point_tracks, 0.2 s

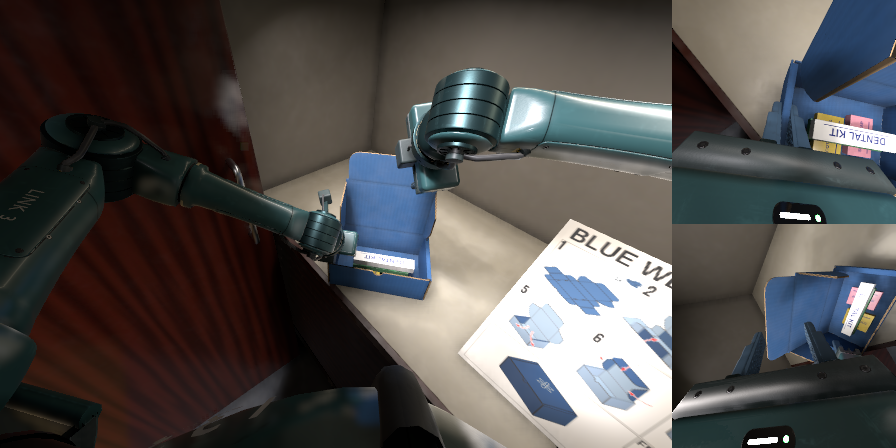R 137 -100 451, 9 0 100, 13 99 -1, 55. L 1 52 635, 14 18 97, 98 14 -16, 9. Base. Head 12 42. Camera 524, 0 -74 -67
0: (435.4, 143.6, 0.331)
1: (411.7, 143.2, 0.451)
2: (417.7, 186.4, 0.450)
10: (327.3, 238.5, 0.518)
11: (341.3, 245.4, 0.633)
12: (329.6, 243.5, 0.637)
base: (0.000, 0.000, 0.000)
head: (0.201, 0.739)

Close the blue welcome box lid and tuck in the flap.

0: (431.1, 134.1, 0.330)
1: (415.3, 130.9, 0.447)
2: (414.4, 175.5, 0.451)
10: (327.3, 238.5, 0.518)
11: (339.5, 245.2, 0.633)
12: (331.5, 244.0, 0.637)
